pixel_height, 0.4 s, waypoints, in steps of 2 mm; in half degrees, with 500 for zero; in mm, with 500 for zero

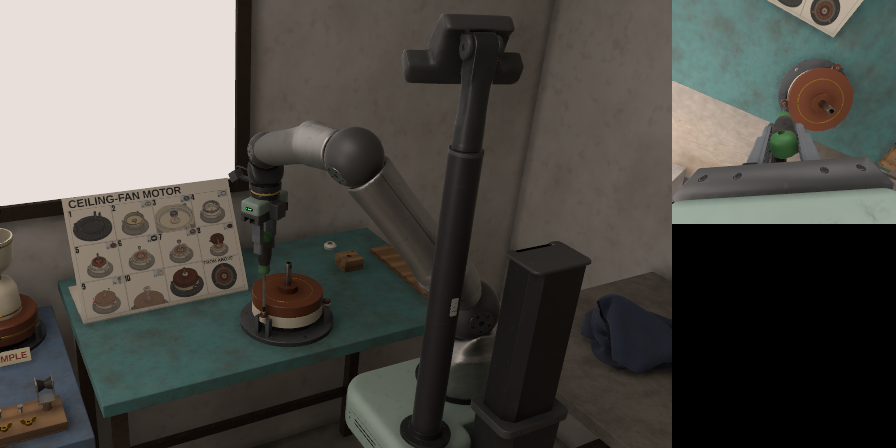R -115 704 1424, 1 100 0, 52 0 85, 32. Camera 1748, 3 41 91, 100 -6 0

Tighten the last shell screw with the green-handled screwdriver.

R264246520500611500468
